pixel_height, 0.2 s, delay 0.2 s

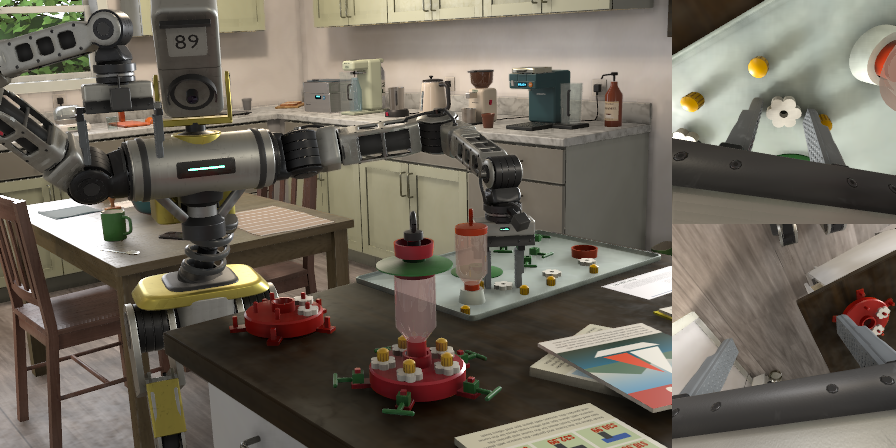R -371 181 1413, 0 100 0, 93 0 36, 110. L 293 469 1513, 0 100 -1, -100 0 3, 46. Base. Camera 486, -1 22 98, 100 5 0

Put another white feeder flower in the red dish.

R123153305 L502280018500500500485
